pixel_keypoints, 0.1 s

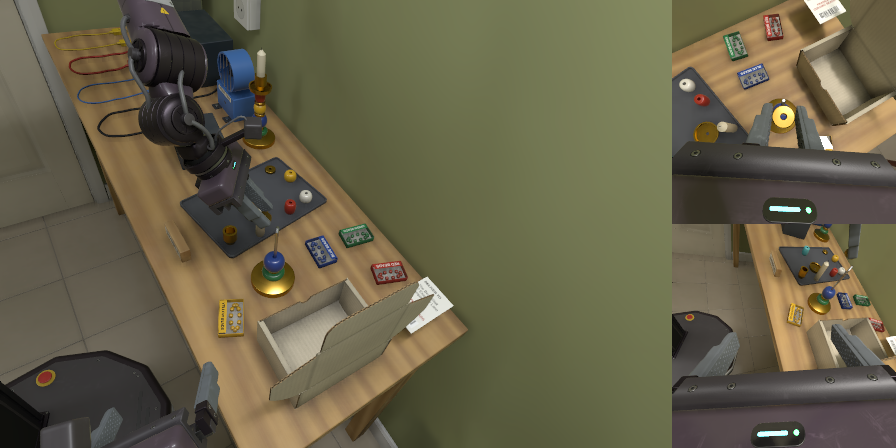R -200 199 458, -18 -26 95, 90 -42 6, 110. L -124 -18 679, 47 58 67, 1 75 -66, 27. Base. Camera 713, 17 -65 -74

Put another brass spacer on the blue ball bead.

R294880500272796500378720500 L383411502428496504430470499 B500500500
